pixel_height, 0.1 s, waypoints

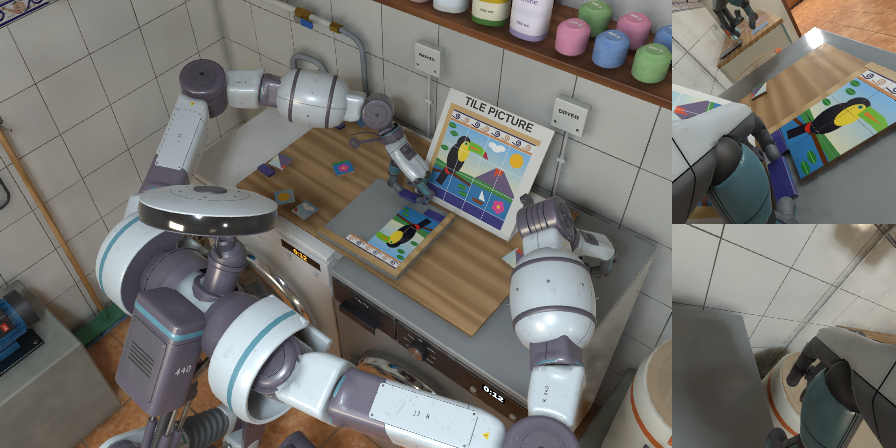R 435 1165 894, 1 100 0, 99 -1 12, 37, tips 23 18 142, 23 97 143, 9 54 93. L 95 1260 1266, 1 100 0, -75 1 66, 31, tips 23 -23 135, 24 -93 135, 9 -56 78. Base. Camera 1314, -6 73 68, 100 8 0

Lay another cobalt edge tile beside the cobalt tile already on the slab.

R579276149500501500501t500500500i500500500m500500499 L408200037500501501484t500492498i501507498m500501501 B500500499
